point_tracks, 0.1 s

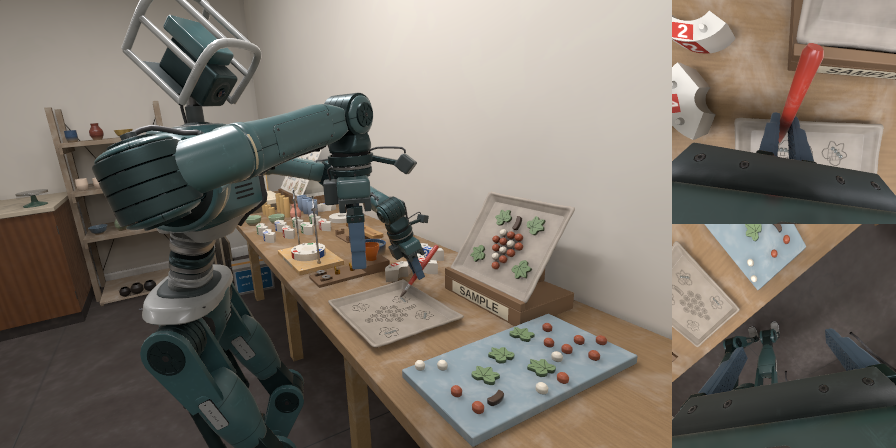R 34 38 647, 8 96 27, 0 27 -96, 110. L 234 140 1128, 42 84 34, 27 24 -93, 13. Base. Camera 528, -8 -96 -27
0: (350.9, 173.6, 0.614)
1: (354.2, 234.6, 0.710)
2: (358.2, 261.1, 0.585)
10: (401.9, 237.2, 1.087)
11: (420.0, 274.3, 1.112)
12: (414.7, 270.1, 1.143)
base: (0.000, 0.000, 0.000)

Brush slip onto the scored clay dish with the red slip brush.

0: (350.8, 173.6, 0.615)
1: (354.2, 234.5, 0.710)
2: (358.2, 261.0, 0.585)
10: (401.9, 236.1, 1.086)
11: (418.9, 272.5, 1.117)
12: (415.7, 270.0, 1.136)
